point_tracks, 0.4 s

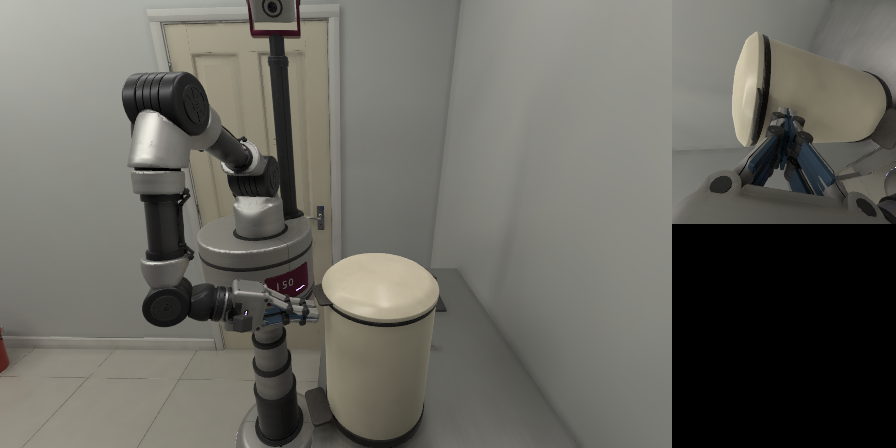R -57 181 620, 90 19 40, -31 92 24, 0. Camera 1614, -1 -93 -37
0: (248.8, 305.2, 0.572)
1: (308.6, 306.0, 0.617)
2: (305.9, 314.2, 0.622)

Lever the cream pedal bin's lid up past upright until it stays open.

0: (251.7, 289.0, 0.563)
1: (312.3, 291.1, 0.608)
2: (309.5, 299.6, 0.613)
